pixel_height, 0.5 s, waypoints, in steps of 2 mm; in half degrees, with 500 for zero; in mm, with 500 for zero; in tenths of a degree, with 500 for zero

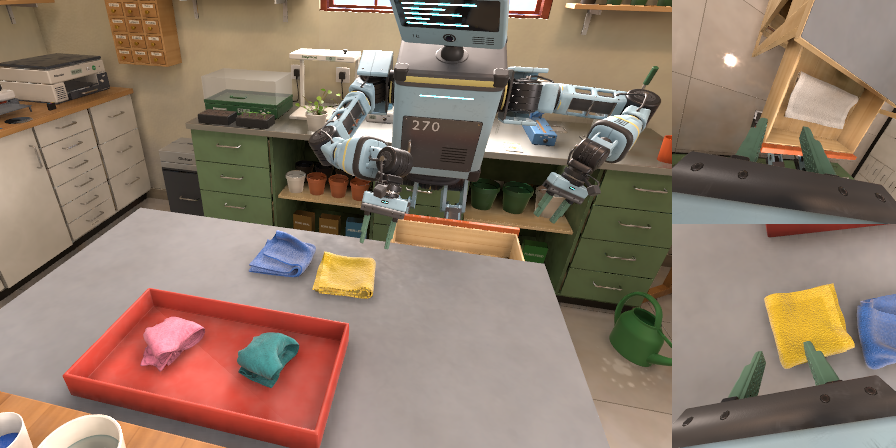R 113 573 901, -21 91 -36, -97 -15 18, 54. L 648 592 1092, -37 93 -4, -93 -36 5, 46. Base. Camera 1476, 1 50 86, 100 -2 0

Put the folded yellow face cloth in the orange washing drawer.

R371248443498500501503 L545214442500500500500
